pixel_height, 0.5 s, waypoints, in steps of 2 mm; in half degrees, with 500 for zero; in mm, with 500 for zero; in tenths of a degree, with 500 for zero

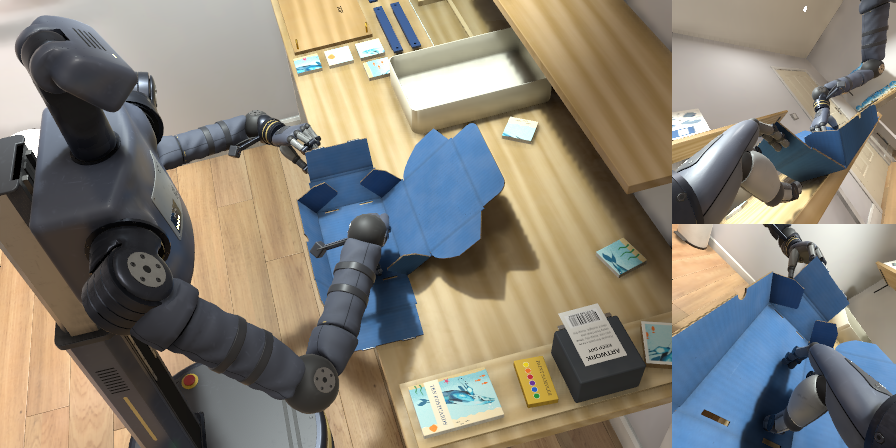R -81 1233 988, 14 99 4, -17 -1 99, 81, tips 14 -1 124, 22 95 126, 7 96 125, -10 41 64, -21 39 58. L -204 1184 1219, 63 47 -61, -33 88 33, 54, tips 15 -12 124, 23 -80 125, 6 -82 125, -10 -40 67, -21 -39 59. Base. Camera 2030, -10 75 66, 99 13 0

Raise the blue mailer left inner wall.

R373257392499500501502t502498500i501500500m500500500r500500500l501500499 L326173439526530512501t499500500i501497500m500500500r500500500l500500500 B500500500
